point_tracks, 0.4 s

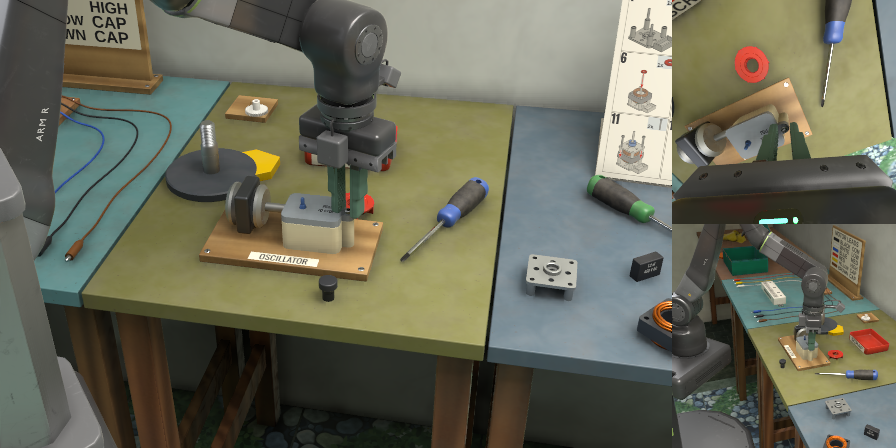R 15 -25 1159, 2 83 55, 85 28 -44, 16. Base. Camera 700, -1 -83 -56
0: (346.0, 118.0, 1.092)
1: (334.6, 199.3, 1.167)
2: (359.3, 207.0, 1.151)
base: (0.000, 0.000, 0.000)

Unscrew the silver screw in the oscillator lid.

0: (345.9, 118.6, 1.092)
1: (339.7, 201.6, 1.163)
2: (353.6, 205.9, 1.154)
